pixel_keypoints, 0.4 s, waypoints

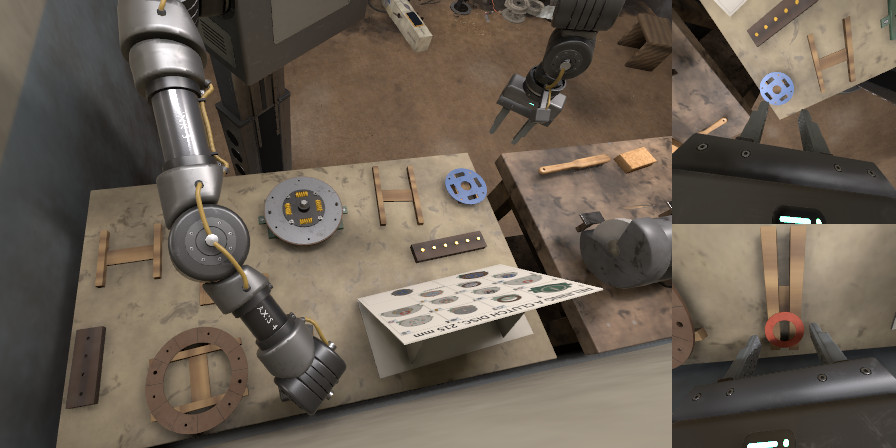R -64 343 760, -9 44 89, 95 -23 21, 68. L 381 -205 784, -9 45 89, -86 -49 16, 43. Base. Camera 878, 9 -45 -89

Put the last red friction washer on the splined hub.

R471730521451744518489724518 L699300500 B500500500
